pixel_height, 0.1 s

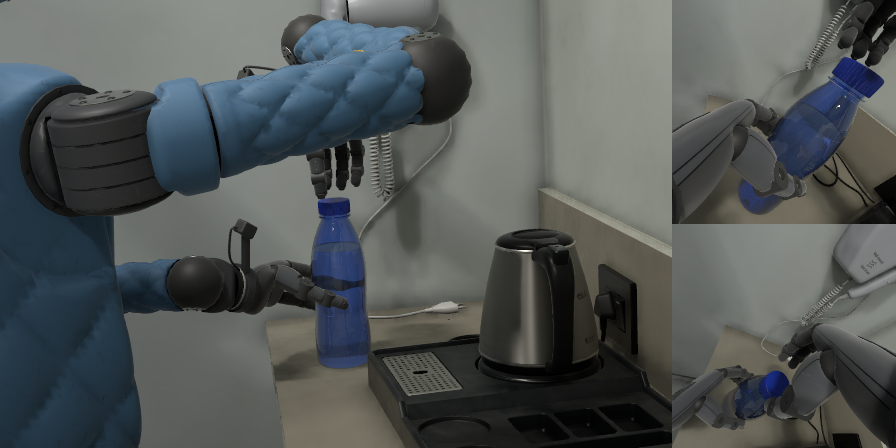R -28 224 1492, 0 100 0, 23 0 97, 55, tips 17 11 124, 27 82 125, 6 83 125, -16 83 121. L -28 382 1492, 93 37 6, 7 0 -100, 68, tips 17 -4 124, 27 -89 125, 6 -89 124, -16 -86 121. Camera 483, -1 19 98, 100 7 0

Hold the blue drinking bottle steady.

R327181260500542500501t500500500i500500500m500500500r500500500 L334293101500500500485t502462494i498522498m500512498r500504500
